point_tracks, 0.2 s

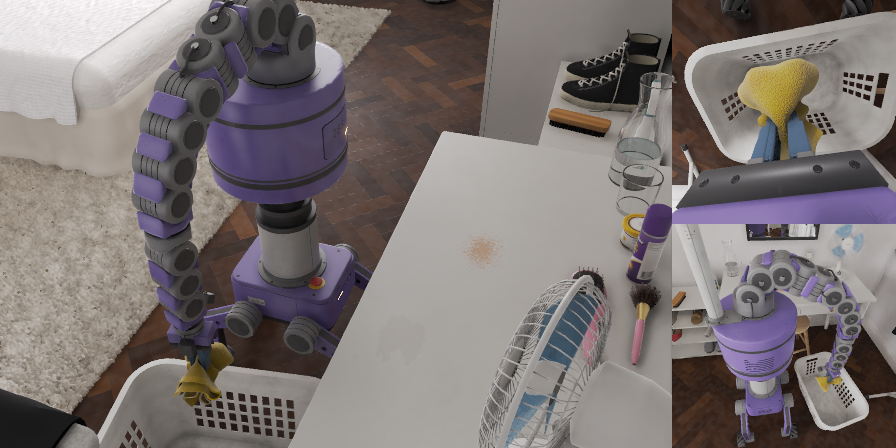R -320 326 1559, 5 77 64, 99 7 -16, 16. Base. Camera 1678, -4 -77 -64
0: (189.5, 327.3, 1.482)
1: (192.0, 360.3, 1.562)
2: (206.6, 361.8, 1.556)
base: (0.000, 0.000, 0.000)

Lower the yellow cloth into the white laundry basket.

0: (191.5, 330.3, 1.474)
1: (195.7, 363.6, 1.553)
2: (207.0, 364.9, 1.548)
